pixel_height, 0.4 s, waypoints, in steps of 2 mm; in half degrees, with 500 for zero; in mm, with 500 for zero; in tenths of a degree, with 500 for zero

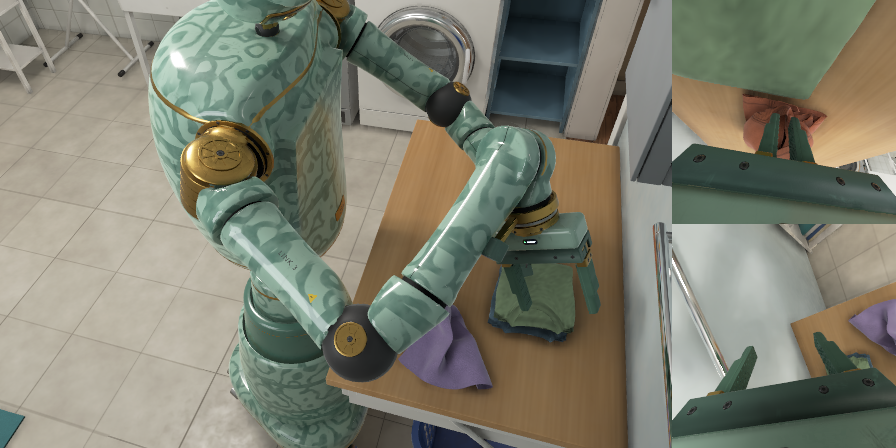R 255 639 437, 32 85 -42, -77 49 41, 80. L 327 942 806, 14 86 48, -96 0 29, 14. Base. Camera 1790, -5 73 68, 100 6 0

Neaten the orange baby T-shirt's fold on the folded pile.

R556300576 L514238426497500501500 B500500500
